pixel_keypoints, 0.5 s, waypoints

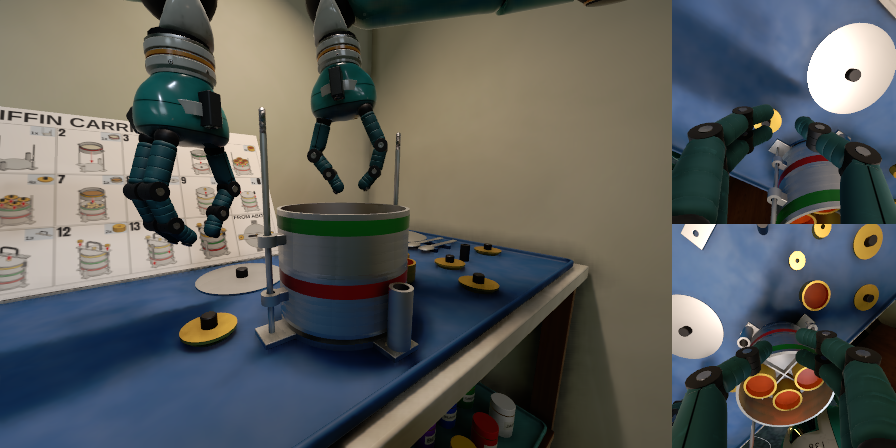R 22 -62 350, 11 99 13, 97 -8 -22, 22, tips 0 -20 146, 12 19 147, -12 19 146. L -153 3 269, 0 99 16, 40 -15 90, 20, tips 0 19 146, 12 -18 147, -12 -19 146. Base. Head -22 9. Camera 152, 0 -99 -16

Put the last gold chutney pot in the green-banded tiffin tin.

R543378564537501559561498579t500500500i500500500m500500500 L351330500379499507341508491t500500500i500500500m500500500 B500500500
